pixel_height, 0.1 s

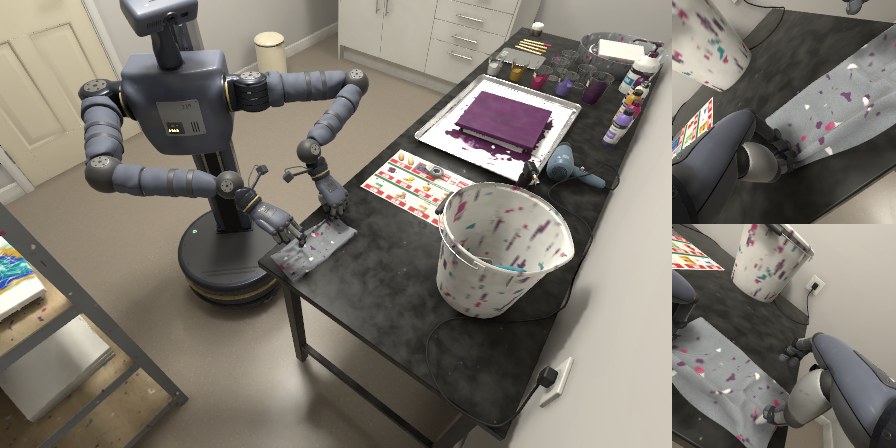R -125 809 657, 30 95 -10, 81 -31 -50, 63, tips 15 8 125, 24 85 126, 6 86 125, -10 41 66, -22 39 59. L -15 878 805, 1 100 -1, -71 1 71, 0, tips 15 -38 126, 22 -51 126, 3 -49 126, -13 -47 122, -28 -50 109. Camera 898, 0 75 66, 100 0 0

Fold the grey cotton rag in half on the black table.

R290238089500500500501t500500500i500500500m500499500r500500500l501500499 L330215022t501484494i499509497m501506497r500500500l500500500
